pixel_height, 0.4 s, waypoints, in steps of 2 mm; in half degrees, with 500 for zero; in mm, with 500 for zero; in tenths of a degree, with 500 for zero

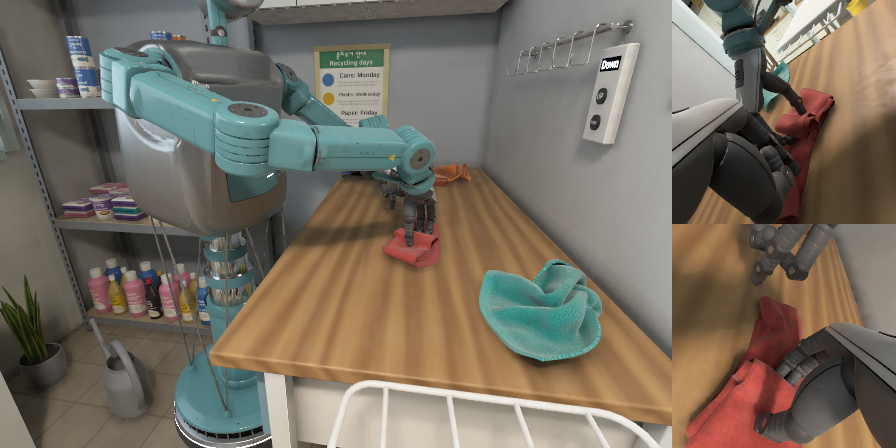R 171 297 695, -4 100 -6, 59 7 80, 44, tips 15 18 125, 21 76 125, 4 77 125. L 137 260 814, 7 98 -20, -36 21 91, 0, tips 21 -44 80, 18 -48 125, 6 -44 75. Base. Camera 1163, -1 36 93, 100 2 0

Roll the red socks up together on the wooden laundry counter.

R415236433499500500477t500513500i500489500m500488500 L392204451t500500500i500500500m500500500 B500500500
